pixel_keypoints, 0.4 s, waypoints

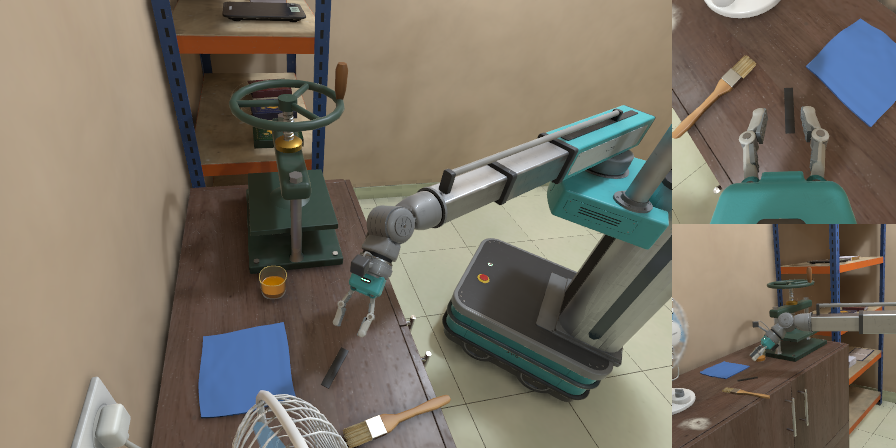R 25 179 673, -38 91 -13, -90 -33 30, 35. Camera 1407, 6 -76 -65

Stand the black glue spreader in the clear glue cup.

R530599567519697583494678581
